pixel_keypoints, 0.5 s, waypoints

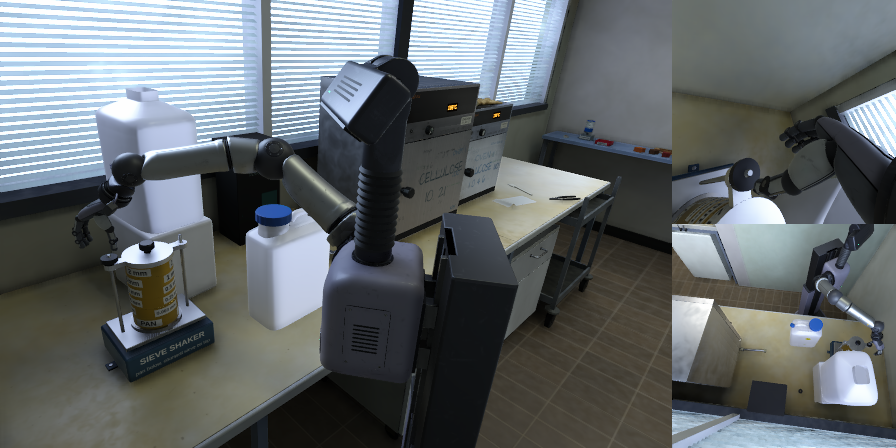R -527 45 945, -5 91 42, -99 -9 8, 58, tips 13 2 105, 17 73 105, 3 73 106, -11 73 103. Base. Camera 769, 5 -91 -41

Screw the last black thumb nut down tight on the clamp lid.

R267431317290530311267514345t500503500i500500500m500500500r500500500 B500500500
